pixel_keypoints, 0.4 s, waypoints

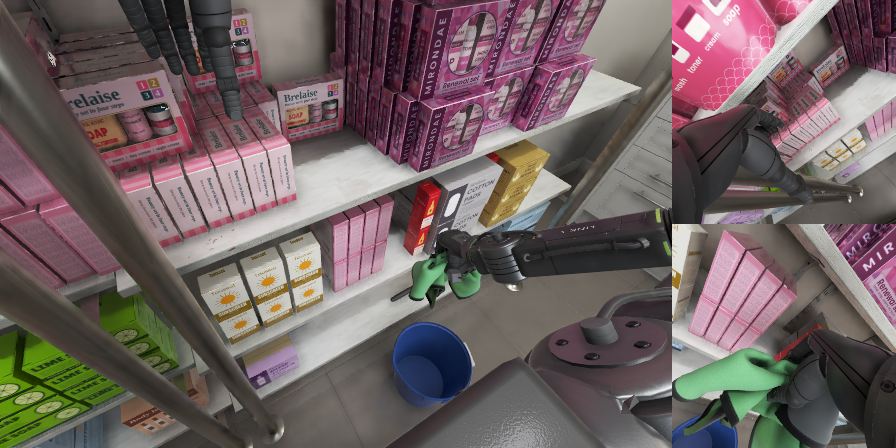R 237 81 722, -4 57 82, -28 -79 54, 16, tips 10 14 105, 18 42 106, 2 43 107, -11 44 102, -24 40 92. L -100 -119 265, 0 68 73, 49 64 -59, 81, tips 13 10 103, 18 -89 104, 3 -90 105, -11 -90 102, -24 -88 86. Camera 1443, 0 -68 -74

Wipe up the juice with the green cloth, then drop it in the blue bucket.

R623551628609590619606577607t508547481i497478488m502486492r502495498l500499500 L320075500
